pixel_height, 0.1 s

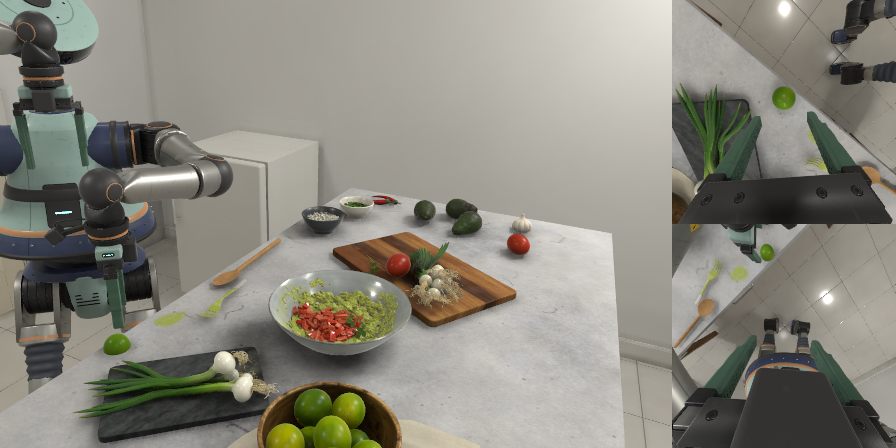R -517 263 935, 0 100 0, -94 0 -33, 80. L -374 495 790, 0 100 0, -32 -1 95, 67. Camera 575, 1 37 93, 100 -3 0

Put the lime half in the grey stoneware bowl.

R057160312 L114322053500500500500
